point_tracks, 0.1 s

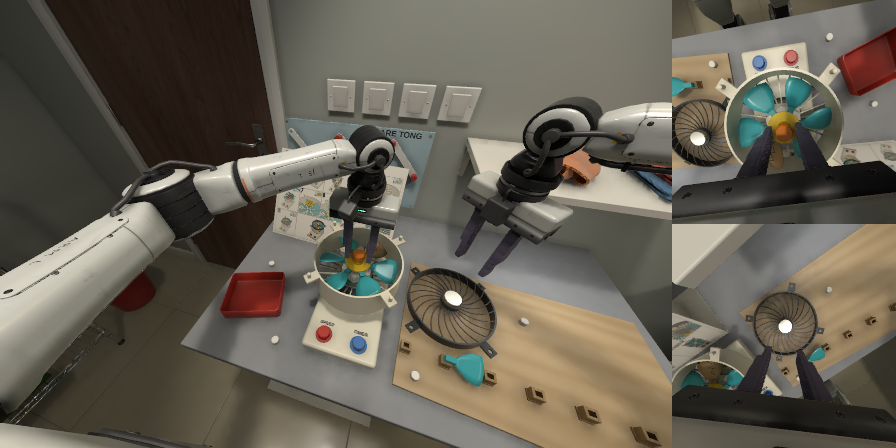R 277 72 451, 0 74 68, 47 60 -65, 45. L 54 72 534, 0 74 68, -95 -21 22, 40. Base. Head 10 42. Camera 585, 0 -74 -67
0: (503.0, 213.1, 0.370)
1: (459.4, 248.1, 0.472)
2: (487.4, 270.6, 0.430)
10: (362.1, 214.6, 0.452)
11: (345.6, 250.1, 0.540)
12: (370.3, 256.1, 0.527)
base: (0.000, 0.000, 0.000)
head: (0.181, 0.740)

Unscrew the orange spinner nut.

10: (362.0, 214.7, 0.453)
11: (348.3, 246.3, 0.550)
12: (367.7, 260.2, 0.518)
head: (0.183, 0.739)
